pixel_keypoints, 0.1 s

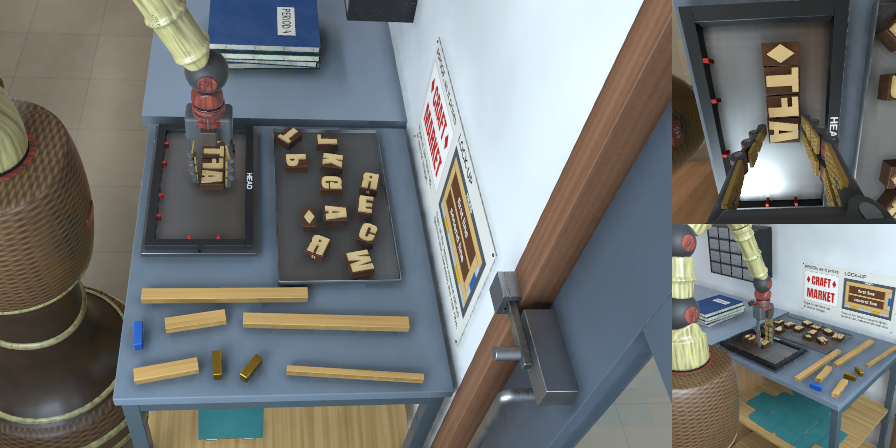R -266 -109 1564, -10 63 77, 99 0 12, 57. Base. Camera 1197, 9 -63 -77

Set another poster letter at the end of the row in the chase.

R374357494 B500500500
